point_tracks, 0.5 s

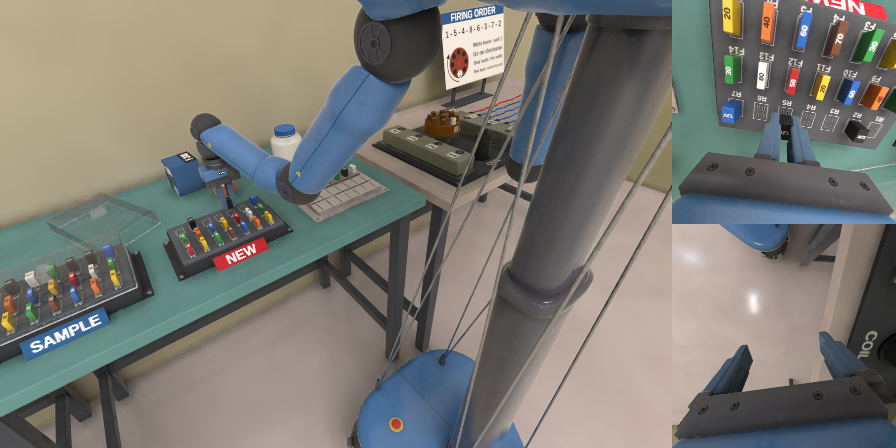R 670 -208 1162, 6 80 60, -74 -36 56, 94. L -313 -62 1008, 6 80 60, -82 38 -42, 15. Base. Camera 614, -6 -80 -60
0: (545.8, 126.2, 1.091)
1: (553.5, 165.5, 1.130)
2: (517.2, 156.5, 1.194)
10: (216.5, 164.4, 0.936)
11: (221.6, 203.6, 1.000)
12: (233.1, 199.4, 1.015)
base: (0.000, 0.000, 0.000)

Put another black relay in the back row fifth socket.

0: (545.9, 126.2, 1.091)
1: (553.6, 165.5, 1.130)
2: (517.3, 156.5, 1.194)
10: (217.4, 168.4, 0.943)
11: (224.9, 206.3, 1.011)
12: (231.4, 203.8, 1.019)
